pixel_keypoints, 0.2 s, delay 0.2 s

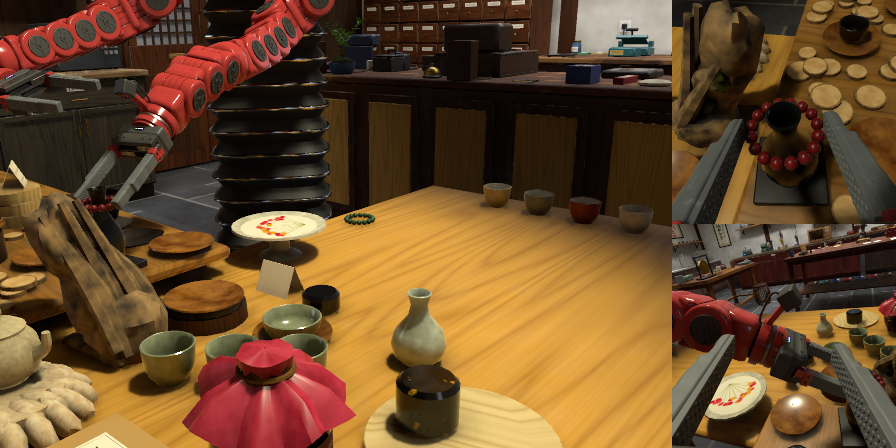R -419 -206 1021, 93 16 -34, -37 54 -76, 80. L -345 -38 937, -35 76 -55, -90 -11 43, 65. Camera 393, -2 -96 -29

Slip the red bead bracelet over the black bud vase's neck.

R183298500259290500217326500 L310403509249484508288492511
